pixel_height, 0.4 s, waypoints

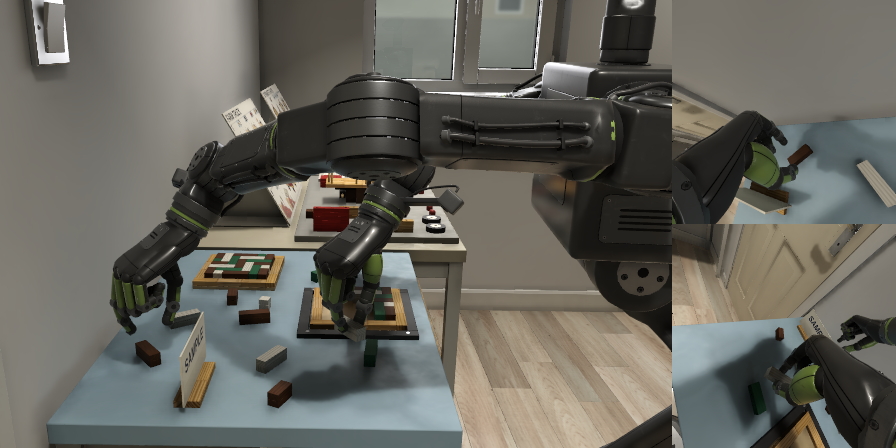R 24 355 759, -1 100 -1, -79 -1 -61, 3, tips 15 35 124, 16 61 125, 6 44 67, -10 40 59, -21 40 54. L -248 360 763, 1 100 0, 85 -1 53, 20, tips 15 -22 124, 16 -71 126, 6 -43 74, -10 -40 66, -22 -39 60. Base. Camera 419, 0 28 96, 100 -1 0

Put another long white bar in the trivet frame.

R355293062501554499497t501510497i502490497m500500497r500501498l500501498 L145333038500485501501t500500500i500500500m500500500r500500500l500500499 B500500500
